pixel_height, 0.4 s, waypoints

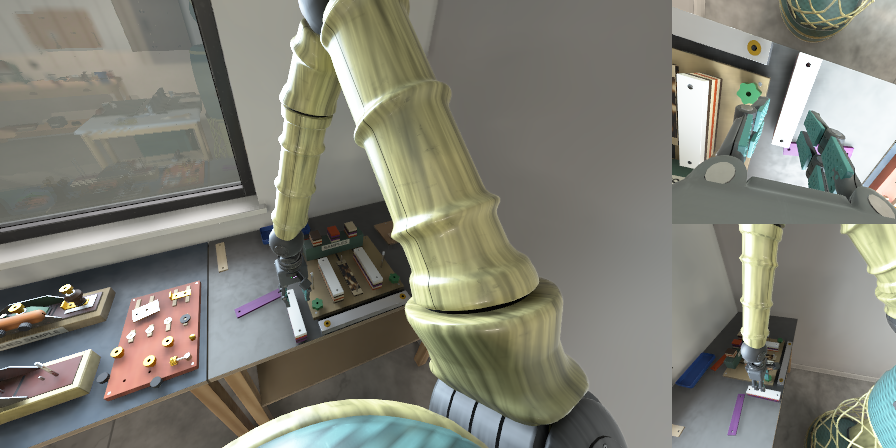R -124 658 460, 0 100 0, -93 0 -37, 48. Base. Camera 757, 0 63 77, 100 0 0

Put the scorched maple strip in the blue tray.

R318273128500500500500 B500500500
